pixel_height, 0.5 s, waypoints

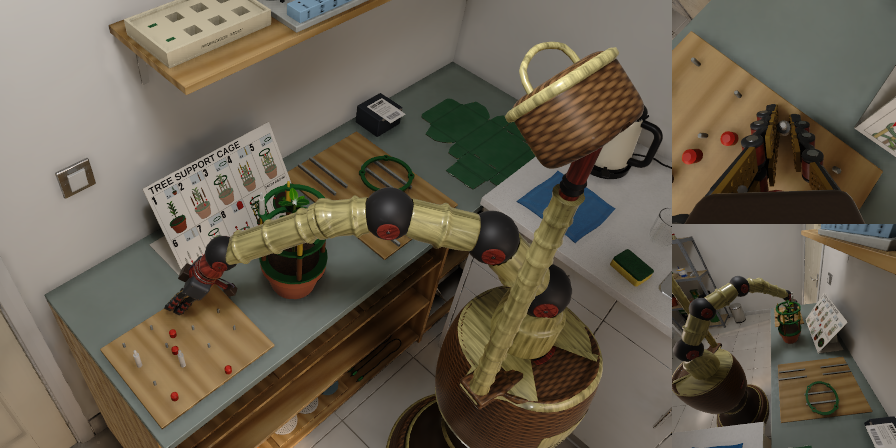R -332 1414 958, -50 86 6, 13 0 99, 12. Camera 1463, 5 75 66, 100 -6 0

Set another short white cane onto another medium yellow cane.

R180276138500505500488
